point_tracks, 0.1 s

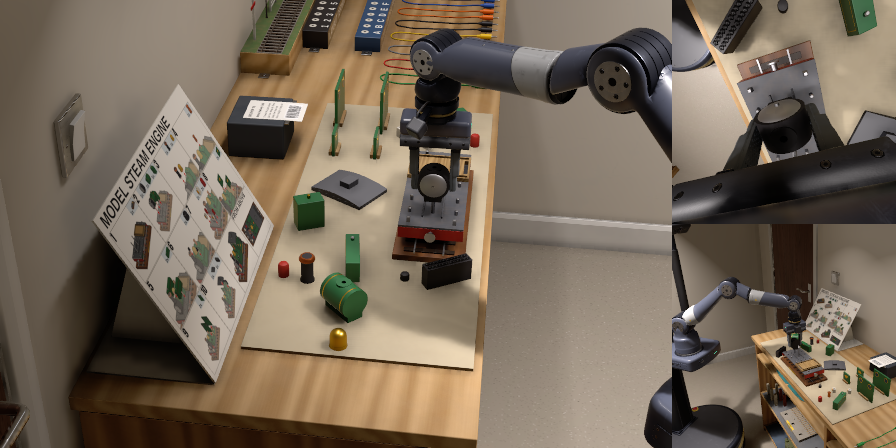R 161 -70 1843, 2 85 52, -99 -7 14, 51. Base. Camera 1904, 0 -84 -54
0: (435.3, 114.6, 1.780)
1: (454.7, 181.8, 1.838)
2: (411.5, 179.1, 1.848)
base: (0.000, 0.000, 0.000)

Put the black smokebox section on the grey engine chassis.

0: (435.2, 117.2, 1.783)
1: (451.5, 184.0, 1.841)
2: (414.2, 181.6, 1.850)
